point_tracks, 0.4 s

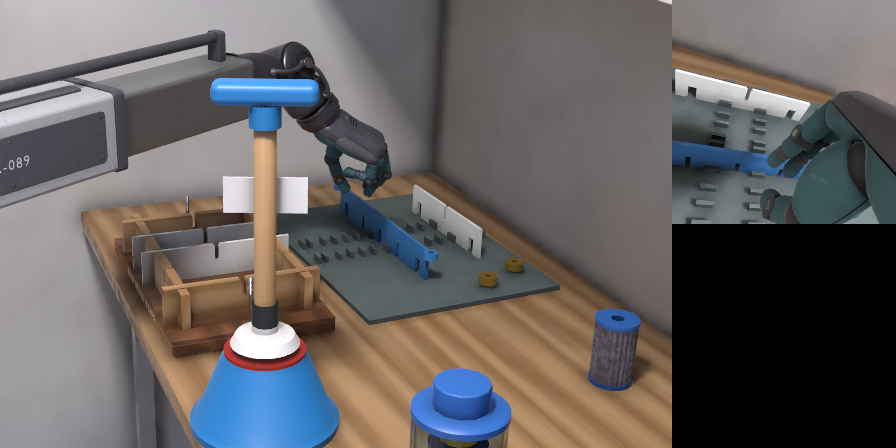R 32 -58 1677, -3 80 59, 100 1 5, 18, tips 15 31 122, 23 64 123, 6 64 122, -8 31 78, -18 32 70. Base. Camera 683, 2 -93 -37
0: (359.9, 115.0, 1.606)
1: (343.4, 183.9, 1.676)
2: (368.8, 184.2, 1.678)
3: (0.015, 0.031, 0.122)
4: (0.023, 0.064, 0.123)
5: (0.006, 0.064, 0.122)
6: (-0.008, 0.031, 0.078)
7: (-0.018, 0.032, 0.070)
base: (0.000, 0.000, 0.000)

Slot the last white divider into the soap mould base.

0: (408.8, 109.1, 1.644)
1: (385.4, 178.0, 1.708)
2: (408.3, 175.7, 1.720)
6: (-0.009, 0.031, 0.077)
